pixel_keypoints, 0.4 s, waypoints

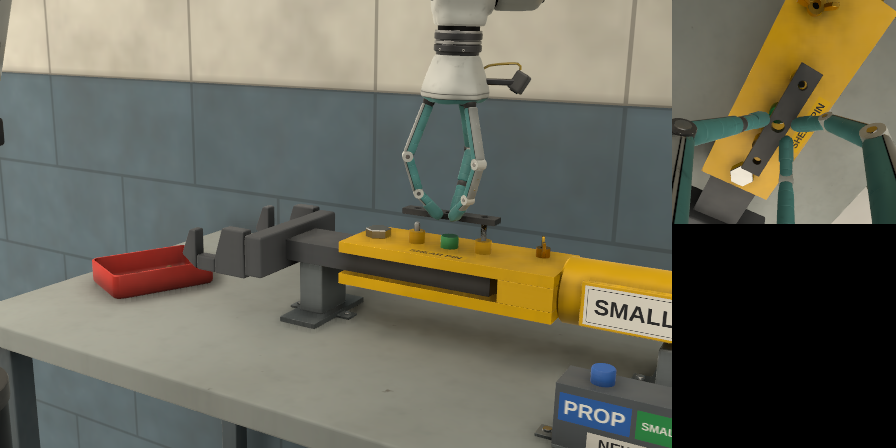R 148 -17 1070, -2 97 26, -53 21 -82, 21, tips 0 -23 199, 12 8 197, -10 8 198. Base. Camera 420, 1 -97 -24

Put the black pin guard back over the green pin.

R616352502614483497607489508t500509498i499495499m502492498
